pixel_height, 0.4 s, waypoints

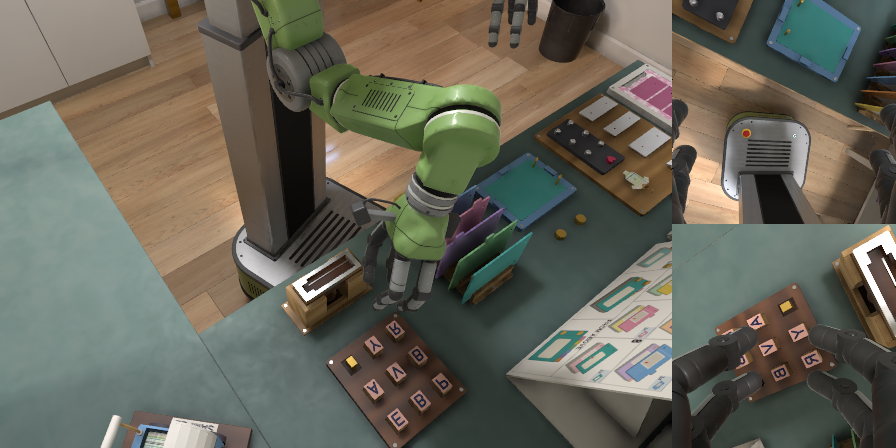R 75 620 341, -26 92 -28, -19 23 95, 34, tips 18 -25 147, 18 25 147, -18 25 147, -18 -25 147. L 333 548 847, 11 94 -33, -47 -24 -85, 126, tips 18 74 147, 18 -74 147, -18 -74 147, -18 74 147. Base. Camera 805, 1 81 59, 100 -1 0

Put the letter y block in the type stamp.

R366325131515455527501t500500500i500500500m500500500r500500500 L513027257 B500500500
